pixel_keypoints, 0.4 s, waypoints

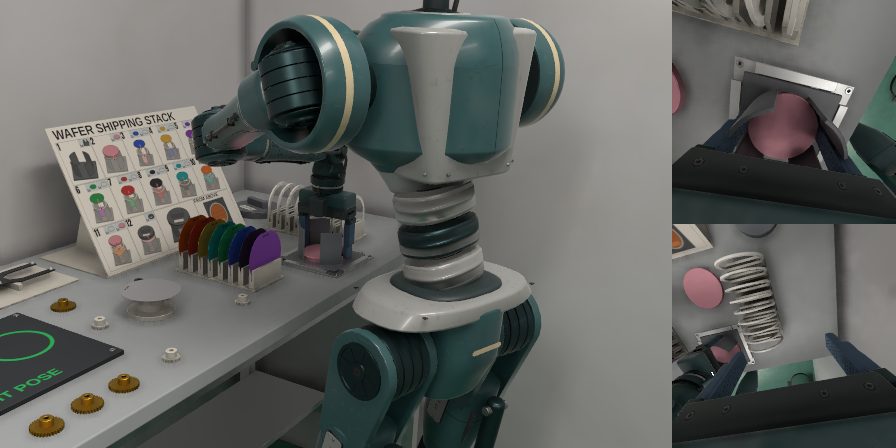R 32 -189 1748, -2 96 28, 50 -23 83, 110. L -21 49 1600, -3 96 29, 86 17 -47, 91. Base. Camera 533, 4 -96 -29

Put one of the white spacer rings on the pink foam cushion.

R515293500 L491450500516542497462525503 B500500500
